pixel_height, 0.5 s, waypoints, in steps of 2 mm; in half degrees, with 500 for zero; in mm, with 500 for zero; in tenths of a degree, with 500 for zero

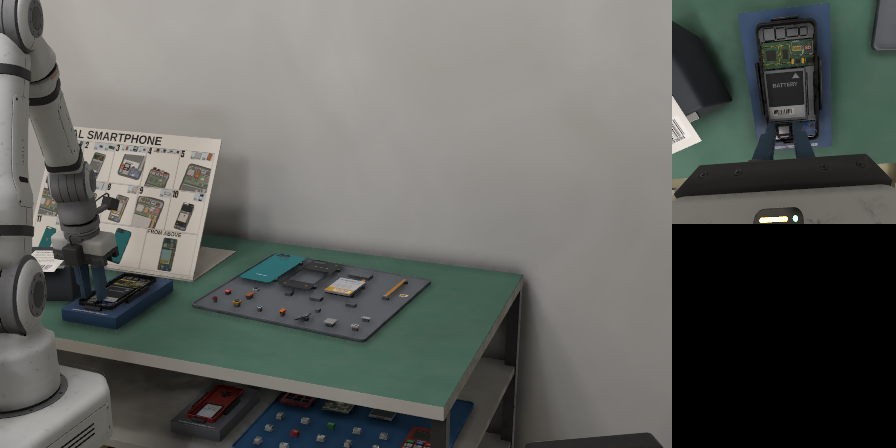R -456 688 1694, 6 99 13, 93 0 -38, 23. Base. Camera 1539, 0 31 95, 100 1 0

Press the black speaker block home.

R094292423499500500484 B500500500
